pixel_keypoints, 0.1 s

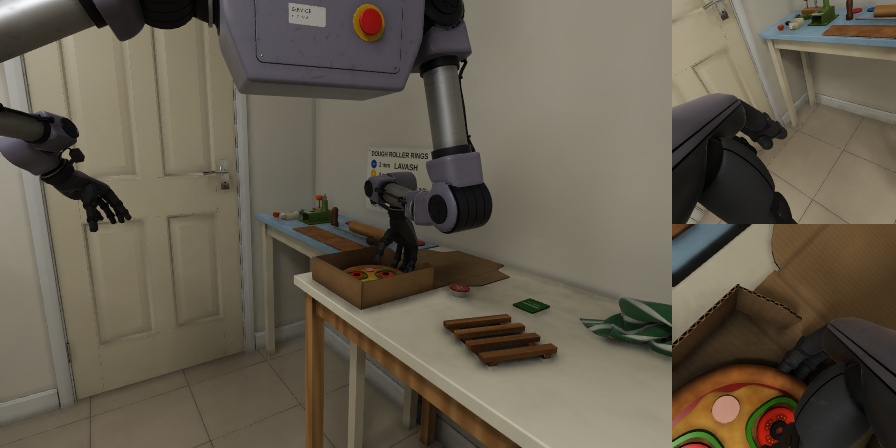R 142 112 1032, -45 88 -16, 64 44 63, 71, tips 15 5 124, 24 89 126, 5 95 123, -15 97 121, -37 90 109. L -546 -6 892, 33 92 20, -2 22 -98, 96, tips 15 12 123, 26 -105 124, 5 -106 125, -16 -106 122, -40 -102 103. Base. Camera 370, 2 -98 -22

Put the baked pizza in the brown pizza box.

R566503496538552495561570507t500499500i501515498m500521498r499509500l500500501 L251425500t500500500i500500500m500500500 B500500500
